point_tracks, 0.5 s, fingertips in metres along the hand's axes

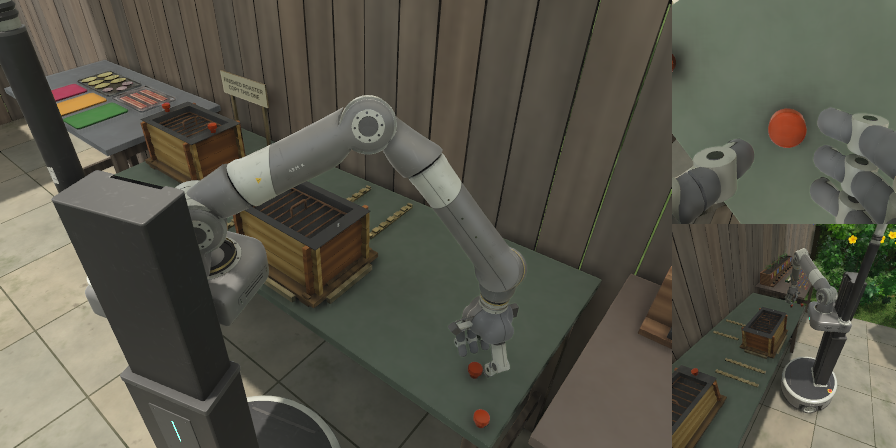R 344 313 1147, 4 80 59, -29 -56 78, 45, tips 0 -35 176, 30 33 178, 0 33 178, -30 33 178. Base. Camera 1016, -4 -80 -59
0: (488.4, 321.0, 1.076)
1: (488.3, 366.7, 1.122)
2: (473.8, 345.5, 1.172)
3 thumb: (0.000, -0.035, 0.176)
4 index: (0.030, 0.033, 0.178)
5 middle: (0.000, 0.033, 0.178)
6 ring: (-0.030, 0.033, 0.178)
base: (0.000, 0.000, 0.000)

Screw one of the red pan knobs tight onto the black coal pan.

0: (485.4, 329.9, 1.094)
1: (485.5, 374.6, 1.140)
2: (471.3, 353.3, 1.191)
